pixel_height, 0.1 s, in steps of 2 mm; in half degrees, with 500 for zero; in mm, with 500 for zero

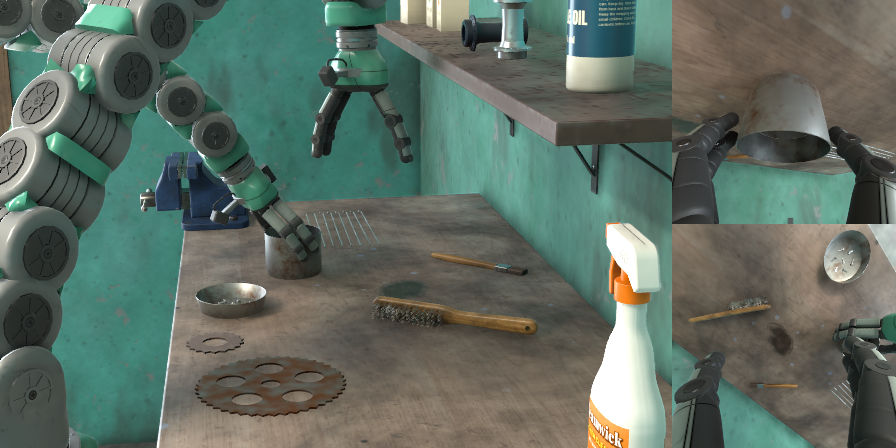R 32 309 1620, 3 100 -2, -82 3 58, 126, tips 0 -75 146, 12 74 146, -12 74 147. L -88 488 1779, 48 83 27, -49 0 87, 99, tips 0 58 146, 12 -57 147, -12 -59 148. Camera 1423, -1 25 97, 100 2 0

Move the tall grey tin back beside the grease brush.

R361149557t500500500i500500500m500500500 L291241466500500500505t500503499i500497499m500499499
